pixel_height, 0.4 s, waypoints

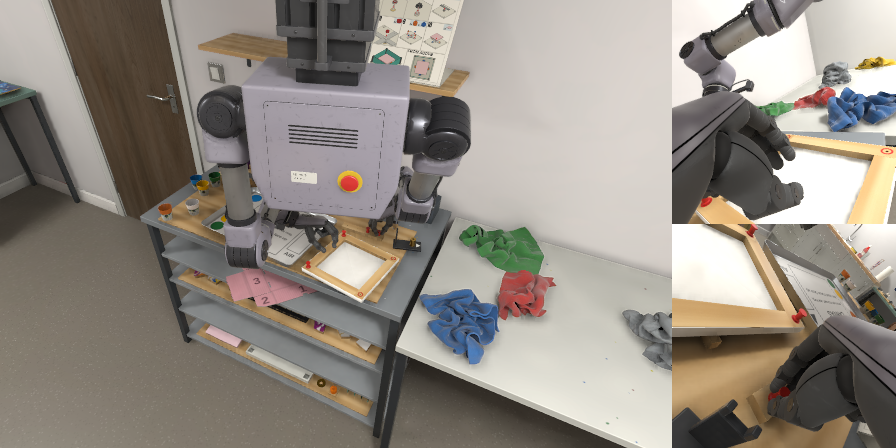R 182 980 1222, -8 99 9, -100 -8 -6, 3, tips 15 37 125, 21 55 125, 5 54 125, -11 40 66, -27 37 59. L -6 908 1051, 48 81 -33, -87 42 -24, 22, tips 14 -28 124, 22 -65 125, 5 -65 125, -11 -40 66, -27 -38 59. Base. Camera 1019, 1 61 79, 100 -2 0

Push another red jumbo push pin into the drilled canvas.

R378231041500500501497t502513496i499491497m500493497r500500495l500500496 L327245110500500500501t500500500i500500500m500499500r500500500l500500499 B500500500
